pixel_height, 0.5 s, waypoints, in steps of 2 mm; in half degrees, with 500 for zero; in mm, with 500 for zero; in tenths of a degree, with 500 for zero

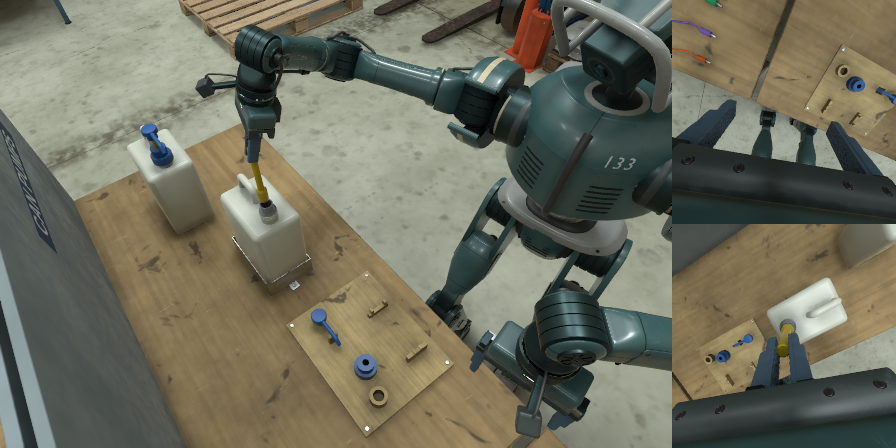R -192 563 627, -24 97 -9, -35 0 94, 12. L 222 638 193, 0 100 0, -74 0 67, 110. Base. Camera 1718, -4 78 62, 100 5 0

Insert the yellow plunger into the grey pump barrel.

R258175546500500500488 L514390540 B500500500
